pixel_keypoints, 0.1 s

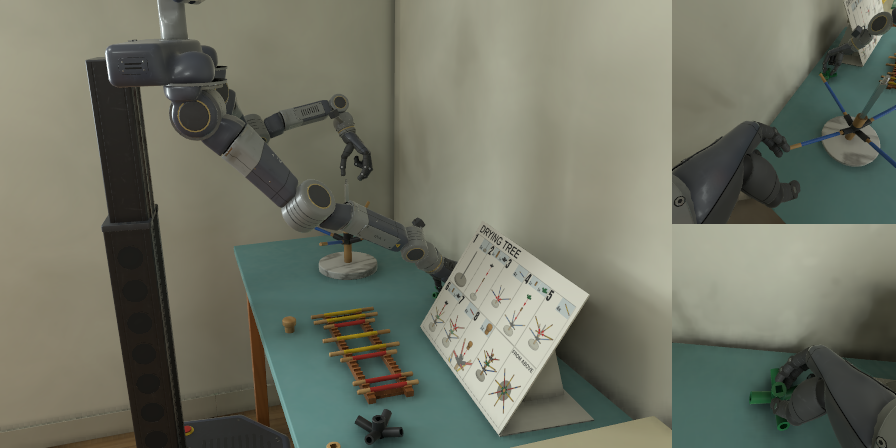R 302 172 1607, 2 66 75, 100 -2 -1, 20, tips 15 27 125, 23 63 125, 7 61 126, -10 40 66, -21 39 59. L 54 -163 1964, -25 97 7, -93 -26 26, 43, tips 15 -18 125, 24 -76 125, 6 -76 125, -10 -40 66, -21 -39 60. Base. Camera 718, -3 -95 -32

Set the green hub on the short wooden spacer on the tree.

R616553500606594500615594500t501514497i500493499m499497498r500500497l500500497 L524372500507422499523427501t500500500i500500500m500500500r500500500l500500499 B500500500
